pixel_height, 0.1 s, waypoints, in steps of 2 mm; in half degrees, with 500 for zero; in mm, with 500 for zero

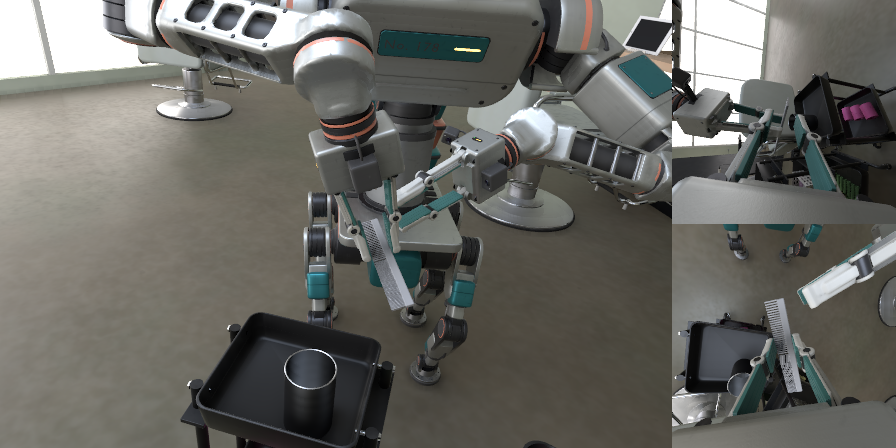R 82 335 546, 30 94 17, 93 -32 14, 28. L 128 320 624, -82 34 -47, 29 94 17, 38. Camera 1119, 3 49 87, 100 -7 0

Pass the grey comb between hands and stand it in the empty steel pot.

R377242392500500500495 L391217395500500498500
